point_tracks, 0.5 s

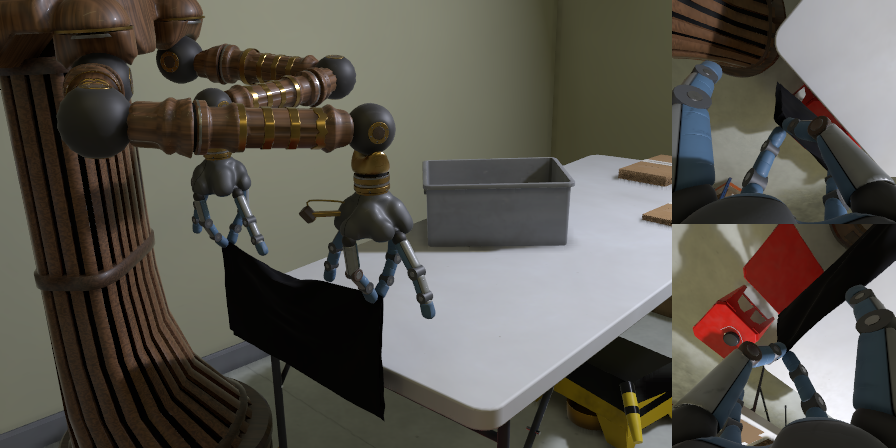R 68 116 1197, 5 95 32, 72 -25 64, 0, tips 0 -9 179, 115 0 177, 0 10 179, -116 0 177. L -237 31 1506, 5 95 32, 72 -26 65, 0, tips 0 10 179, 116 0 177, 0 -9 179, -126 0 173. Camera 1424, -5 -95 -32
0: (372.2, 224.1, 1.160)
1: (370.5, 291.8, 1.191)
2: (378.5, 288.1, 1.204)
3: (0.000, -0.009, 0.179)
4: (0.115, 0.000, 0.177)
5: (0.000, 0.010, 0.179)
6: (-0.116, 0.000, 0.177)
10: (220.1, 183.8, 1.469)
11: (229.7, 235.9, 1.513)
12: (222.2, 238.4, 1.500)
13: (0.000, 0.010, 0.179)
14: (0.116, 0.000, 0.177)
15: (0.000, -0.009, 0.179)
16: (-0.126, 0.000, 0.173)

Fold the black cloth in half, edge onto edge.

0: (372.4, 224.0, 1.160)
1: (370.7, 291.7, 1.191)
2: (378.7, 288.0, 1.204)
3: (0.000, 0.008, 0.168)
4: (0.116, 0.000, 0.177)
5: (0.000, -0.015, 0.162)
10: (220.3, 183.4, 1.470)
11: (229.9, 235.5, 1.514)
12: (222.4, 238.0, 1.501)
13: (0.000, -0.006, 0.168)
15: (0.000, 0.017, 0.162)
16: (-0.129, 0.000, 0.171)
